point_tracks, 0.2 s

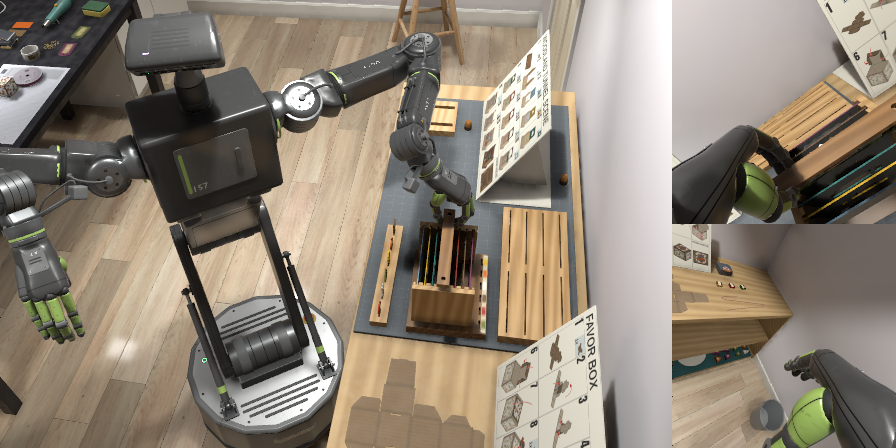R -465 145 1196, 7 67 74, 40 66 -64, 96, tips 15 -12 123, 21 106 124, 4 106 125, -13 107 122, -28 104 102. L 254 -8 1524, 2 70 72, -98 -13 16, 21, tips 15 -28 124, 23 -64 125, 7 -63 125, -10 -43 56, -22 -42 51. Base. Camera 1332, -7 -67 -74
0: (43.6, 262.9, 1.107)
1: (65.2, 282.0, 1.233)
2: (75.1, 330.9, 1.159)
3: (0.015, -0.012, 0.123)
4: (0.021, 0.106, 0.124)
5: (0.004, 0.106, 0.125)
6: (-0.013, 0.107, 0.122)
7: (-0.028, 0.104, 0.102)
10: (454.2, 179.6, 1.439)
11: (439.3, 218.3, 1.528)
12: (457.6, 220.7, 1.521)
13: (0.015, -0.028, 0.124)
14: (0.023, -0.064, 0.125)
15: (0.007, -0.063, 0.125)
16: (-0.010, -0.043, 0.056)
17: (-0.022, -0.042, 0.051)
base: (0.000, 0.000, 0.000)

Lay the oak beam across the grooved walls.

0: (43.6, 262.7, 1.108)
1: (65.2, 281.9, 1.233)
2: (75.1, 330.8, 1.159)
10: (454.2, 181.1, 1.442)
11: (442.6, 220.1, 1.529)
12: (454.3, 221.6, 1.525)
13: (0.016, -0.049, 0.117)
14: (0.023, -0.054, 0.122)
15: (0.006, -0.053, 0.121)
16: (-0.010, -0.044, 0.055)
